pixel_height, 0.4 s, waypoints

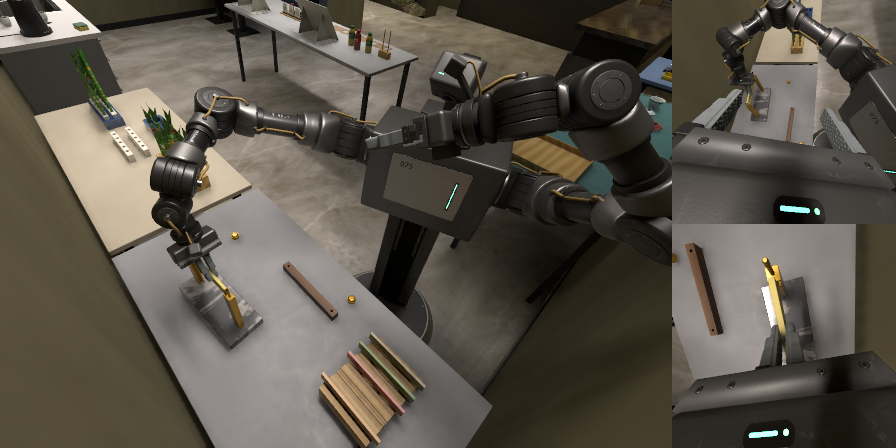R -288 724 463, 25 94 -22, -68 0 -74, 7. L 119 314 489, -70 57 44, 68 33 65, 110. Base. Camera 944, 4 74 67, 100 -6 0

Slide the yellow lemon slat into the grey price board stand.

R219294112500500500493 L391141630 B500500500
